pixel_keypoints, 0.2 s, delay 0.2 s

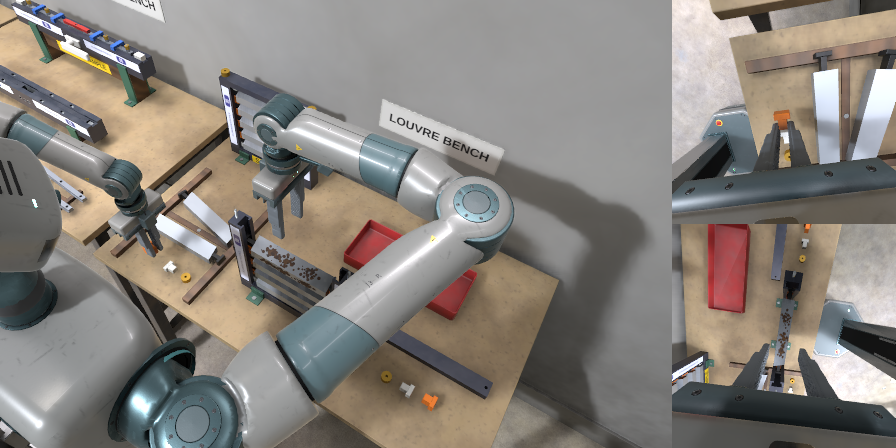R -97 -5 999, -3 62 78, -53 65 -54, 54. L -478 65 1299, 0 64 77, 54 -65 54, 15. Base. Camera 1902, 3 -62 -79

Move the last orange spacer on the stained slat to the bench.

R449435501462478501441513501 L307500513324538509318546515 B500500500
